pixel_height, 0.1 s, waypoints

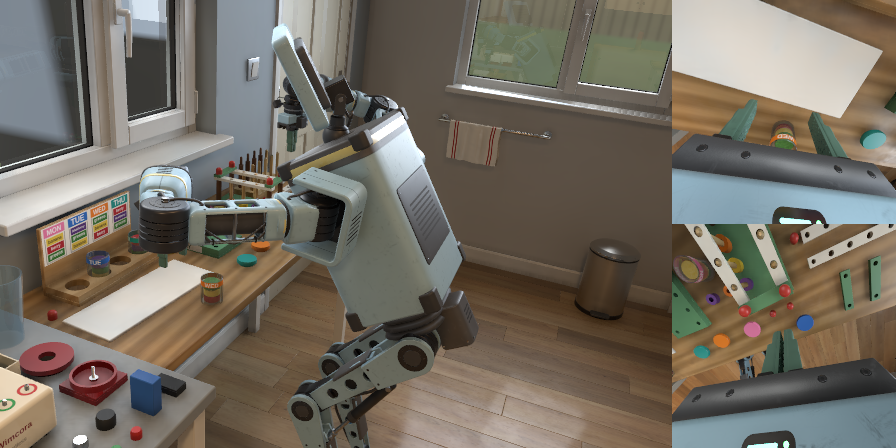R -102 577 1989, 0 100 0, 53 0 85, 3. L -357 719 1401, -1 100 0, 37 0 93, 72. Base. Camera 832, 3 39 92, 100 -9 0

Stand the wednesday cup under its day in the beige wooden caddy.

R290147255500501500504 L198261109500501499500 B500500500
